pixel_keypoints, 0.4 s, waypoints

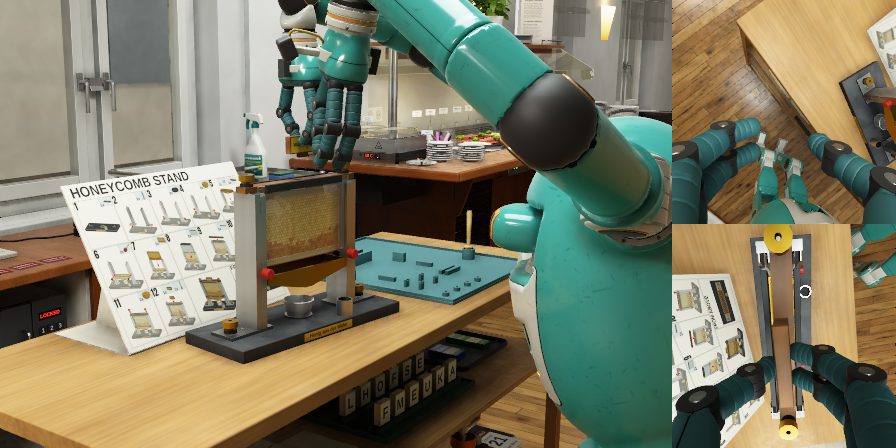R -59 -151 1494, 1 98 21, 73 14 -67, 7, tips 0 -12 145, 12 11 147, -12 12 146. L -13 -90 1059, -20 92 34, -25 -38 89, 38, tips 0 28 145, 12 -27 146, -12 -27 147. Base. Camera 480, 0 -98 -19

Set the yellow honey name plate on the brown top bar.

R451281485448386484455388487t500512495i500490496m500492497 L508245500484379498494399502t500500500i500500500m500499499 B500500500
